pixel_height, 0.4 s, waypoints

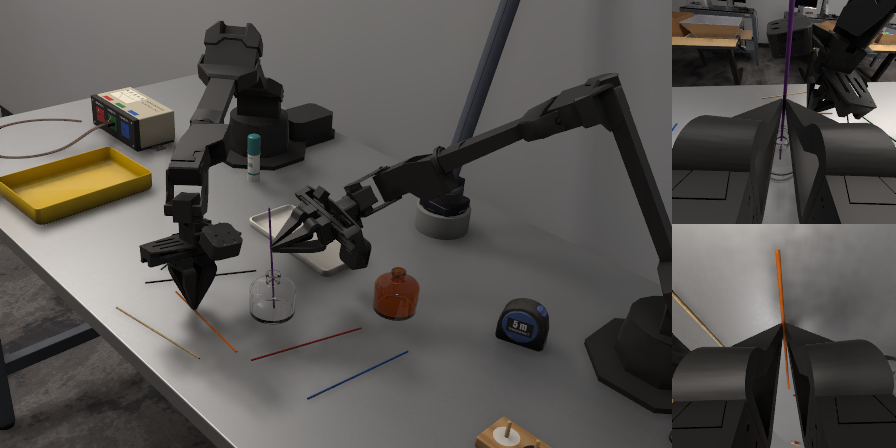R -174 715 1000, 5 97 -22, 79 9 61, 2. L -49 614 1008, -80 30 -52, -54 -2 84, 3. Camera 729, 3 49 87, 100 -6 0

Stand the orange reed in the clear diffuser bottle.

R193301014500500500498 L278249111500499499513
